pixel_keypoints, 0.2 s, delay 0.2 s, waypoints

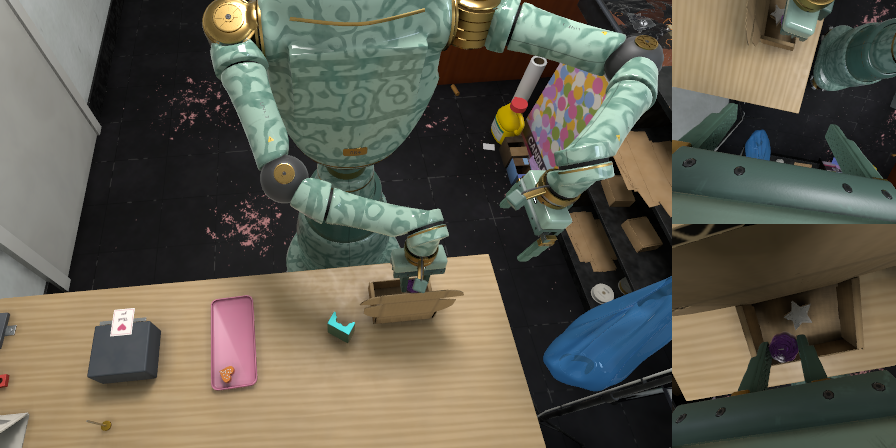R 177 141 1045, 1 64 77, -99 9 -5, 32. L 355 10 895, -18 50 84, -10 -86 49, 110. Base. Camera 1046, 0 -49 -87

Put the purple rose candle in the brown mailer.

R580549525583592523564594523 L712455499668464499687549500 B500500500
